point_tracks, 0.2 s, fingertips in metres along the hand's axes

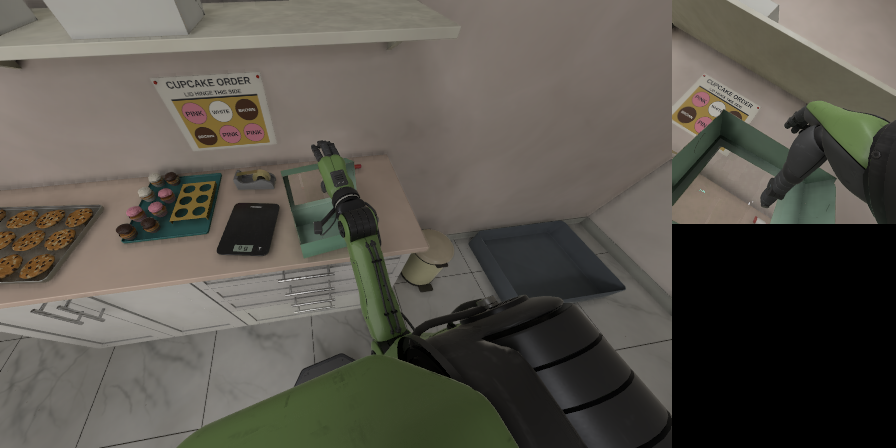R -43 -151 617, -30 -32 90, -17 -91 -37, 96, tips 15 -12 123, 21 106 124, 4 106 125, -12 107 122. Base. Camera 645, 0 -59 -80
0: (331.8, 173.1, 0.509)
1: (323.5, 188.5, 0.639)
2: (315.2, 146.2, 0.595)
3 thumb: (0.015, -0.012, 0.123)
4 index: (0.021, 0.106, 0.124)
5 middle: (0.004, 0.106, 0.125)
6 ring: (-0.012, 0.107, 0.122)
base: (0.000, 0.000, 0.000)

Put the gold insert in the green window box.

0: (334.4, 176.8, 0.494)
1: (325.6, 192.6, 0.624)
2: (317.1, 149.5, 0.582)
